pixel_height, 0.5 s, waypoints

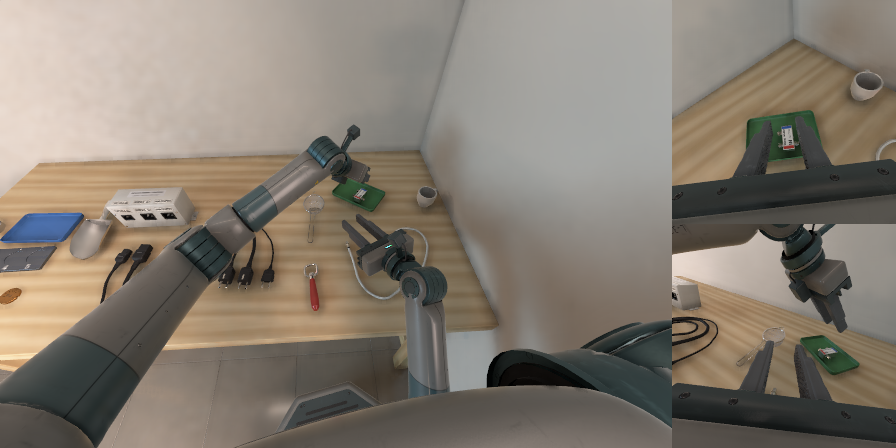R 46 527 438, -48 26 84, 87 0 50, 34. L 77 528 637, 39 70 60, 84 0 -55, 38. Camera 647, 0 77 63, 100 0 0

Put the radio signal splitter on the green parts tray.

done
